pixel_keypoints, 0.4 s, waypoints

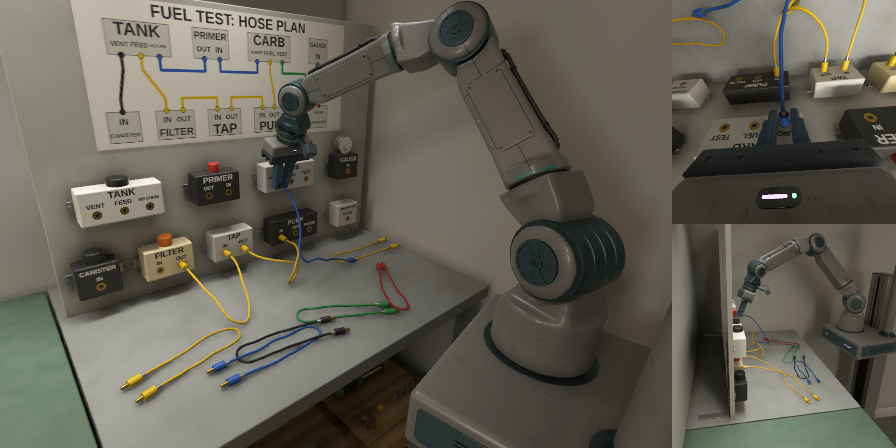R -139 -102 985, -26 76 59, -76 22 -62, 18. Camera 509, 4 -93 -37

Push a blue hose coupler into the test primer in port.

R455370492453432497436436490
